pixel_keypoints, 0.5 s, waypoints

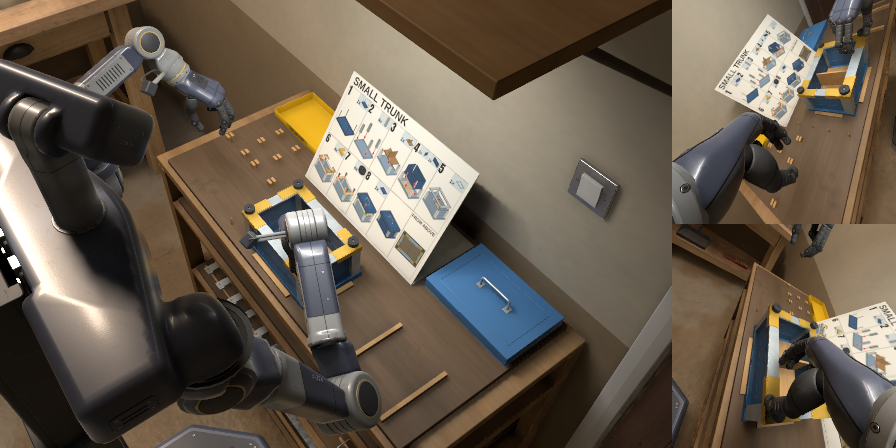R -90 62 1373, 0 65 76, -22 -74 64, 52, tips 21 14 125, 24 80 125, 7 80 125, -10 40 66, -21 39 60. L -285 -222 1512, 0 66 75, -100 -6 5, 34, tips 15 -22 124, 24 -72 126, 6 -71 125, -10 -40 66, -22 -39 60. Base. Camera 1222, 0 -65 -76

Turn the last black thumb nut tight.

R464482503470557505462522501t493502499i500501500m500500500r500500500l500500499 L367290500363353500389355500t500500500i500500500m500500500r500500500l500500500 B500500500
